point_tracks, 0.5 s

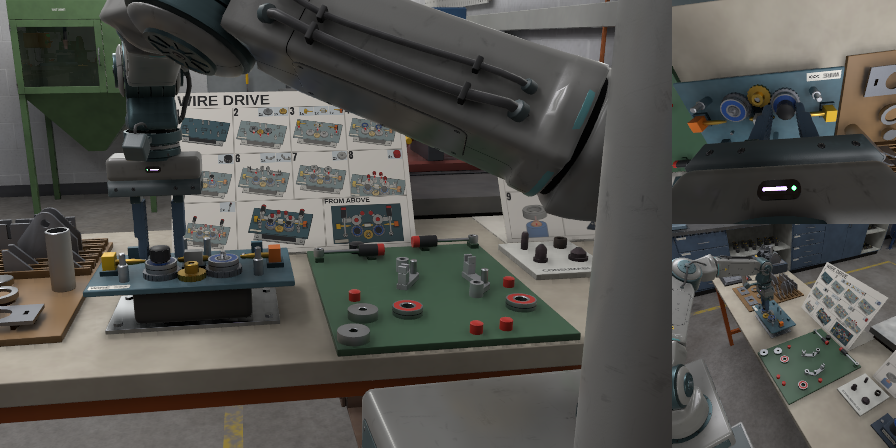R -225 30 869, 0 96 27, -99 4 -12, 33. Base. Camera 358, -1 -96 -27
0: (153.7, 154.3, 0.837)
1: (181.7, 245.6, 0.872)
2: (139.7, 247.4, 0.866)
base: (0.000, 0.000, 0.000)

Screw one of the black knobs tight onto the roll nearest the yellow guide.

0: (152.4, 154.4, 0.835)
1: (180.6, 245.2, 0.873)
2: (138.2, 248.4, 0.861)
base: (0.000, 0.000, -0.001)
